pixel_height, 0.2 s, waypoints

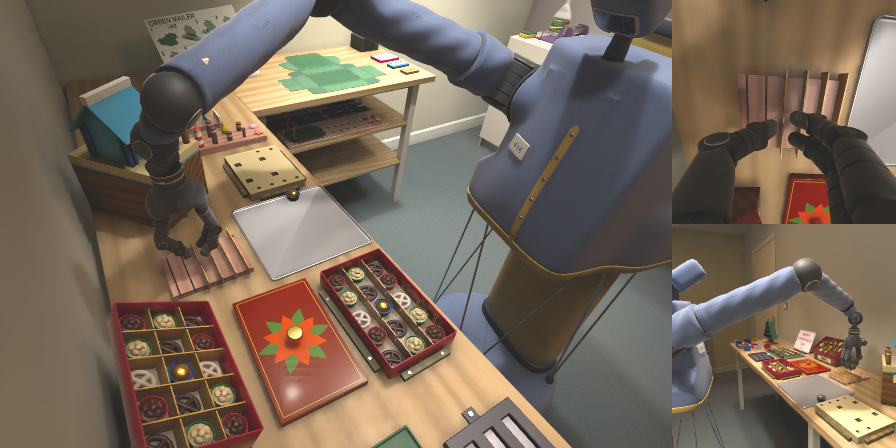R -279 604 612, 6 100 3, 85 -6 51, 13, tips 0 -19 177, 15 17 178, -15 17 178. Base. Camera 674, 3 65 76, 100 -5 0

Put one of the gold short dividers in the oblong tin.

R193247068500500500496t500504499i500498499m500497500 B500500500
